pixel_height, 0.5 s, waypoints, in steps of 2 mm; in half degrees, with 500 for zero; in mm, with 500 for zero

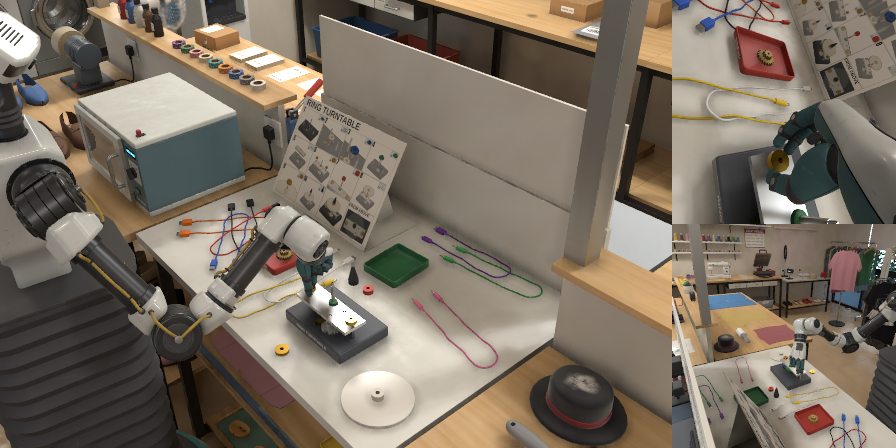R -105 1007 1281, 0 100 -1, 2 1 100, 26, tips 15 26 124, 24 67 125, 6 67 125, -10 40 66, -22 39 59. Camera 1955, -2 55 83, 100 5 0

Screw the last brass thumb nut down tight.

R309283475501453501491t500503500i500495500m500492500r500500501l500500500
